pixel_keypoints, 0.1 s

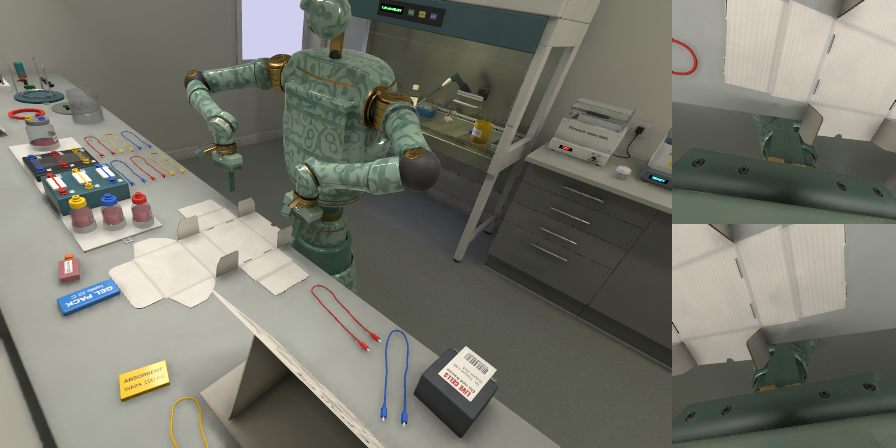R -361 -125 1221, -2 89 45, -74 -32 59, 0. L -118 27 1050, -25 74 62, -70 -59 41, 0. Base. Camera 705, 13 -82 -55

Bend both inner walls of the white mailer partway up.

R377390497380442505377438504 L468479460460527459466533457 B500500500
